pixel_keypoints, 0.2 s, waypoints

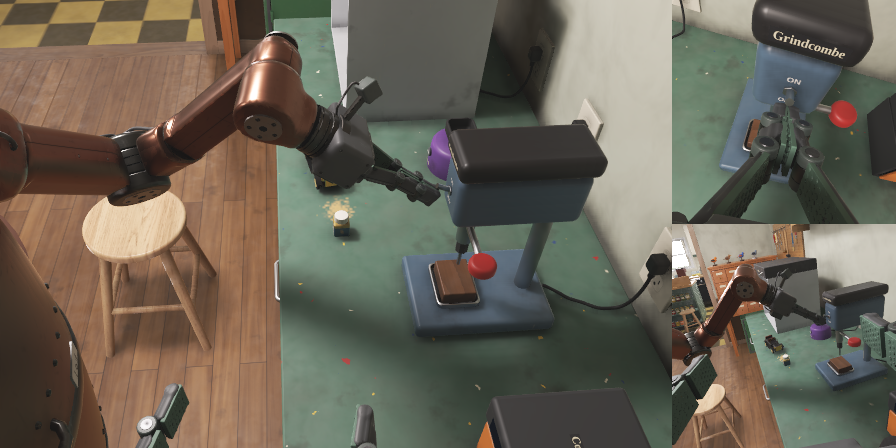R -51 138 476, 18 -65 73, 98 5 -20, 138. L 127 -46 879, 79 38 48, 8 72 -69, 0. Camera 853, 1 -70 -72

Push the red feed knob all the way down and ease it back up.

L513400497580463496576446499
